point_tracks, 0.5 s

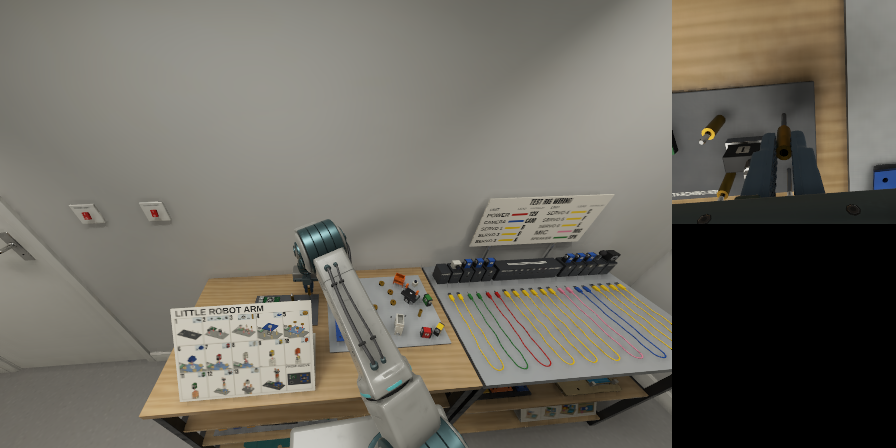R -114 276 948, 0 82 57, 100 -2 3, 11. Base. Camera 858, 0 -82 -57
0: (305.9, 268.1, 0.879)
1: (304.3, 288.2, 0.947)
2: (311.7, 288.0, 0.948)
base: (0.000, 0.000, 0.000)

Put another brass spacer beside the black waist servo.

0: (306.4, 272.5, 0.894)
1: (306.1, 292.0, 0.962)
2: (310.8, 291.9, 0.962)
